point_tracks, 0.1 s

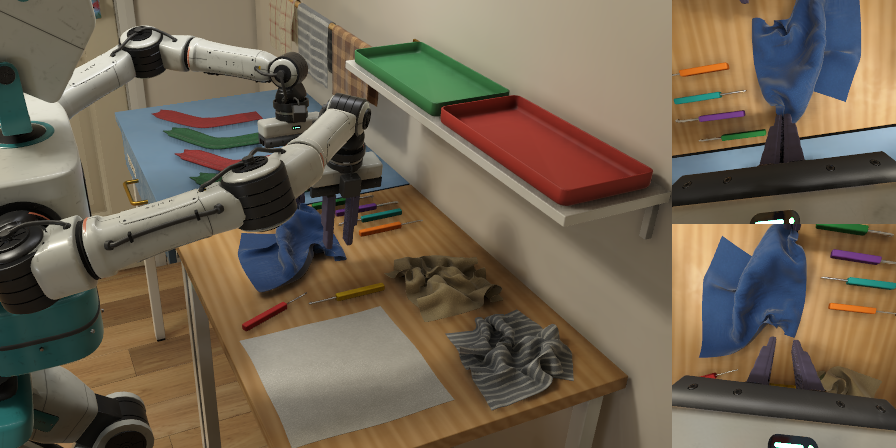R 3 26 1391, -6 79 61, 93 -17 32, 28. L -79 -55 1545, 4 92 39, -92 19 -34, 2. Base. Camera 1554, 0 -87 -50
0: (341.1, 183.5, 1.318)
1: (324.6, 239.7, 1.383)
2: (348.9, 235.1, 1.399)
10: (292.4, 139.2, 1.499)
11: (291.3, 196.9, 1.541)
12: (301.3, 195.1, 1.549)
base: (0.000, 0.000, 0.000)

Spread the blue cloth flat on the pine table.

0: (342.2, 183.0, 1.322)
1: (326.2, 239.5, 1.387)
2: (350.0, 234.4, 1.403)
10: (292.4, 139.2, 1.499)
11: (291.1, 196.9, 1.541)
12: (301.4, 195.1, 1.549)
